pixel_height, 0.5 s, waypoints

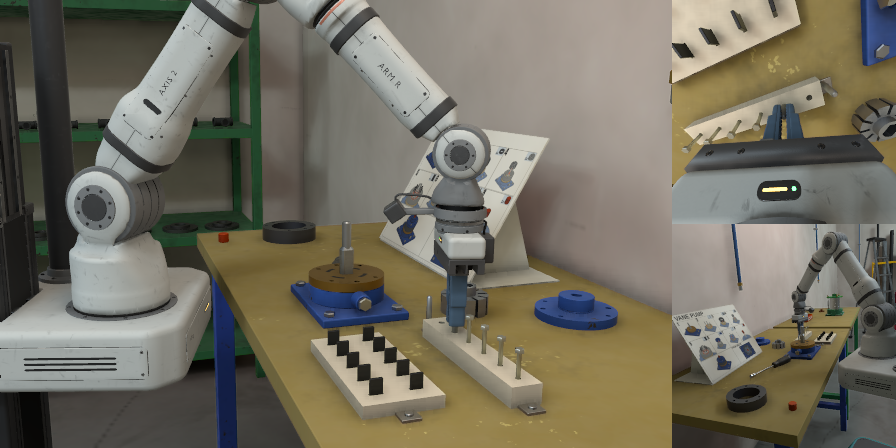R 165 318 921, 0 100 0, -4 0 100, 6. Base. Camera 368, 0 20 98, 100 0 0

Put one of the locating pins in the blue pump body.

R445263117500500500494 B500500500
